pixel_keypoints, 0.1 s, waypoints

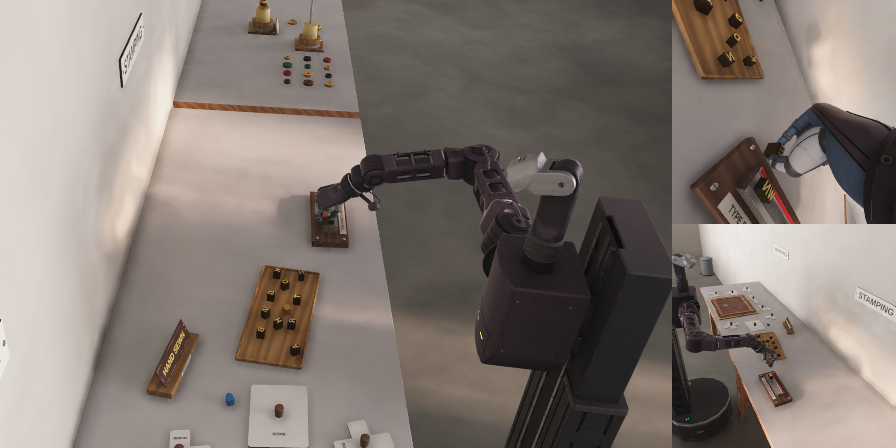R -31 -17 1928, -20 56 80, -96 7 -29, 8, tips 13 24 104, 13 50 105, 5 38 54, -9 35 48, -18 35 43. Base. Camera 1983, 9 -81 -58

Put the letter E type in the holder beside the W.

R499430534497470532489470535t501506498i501494498m500500500r500500500l500500500 B501500501
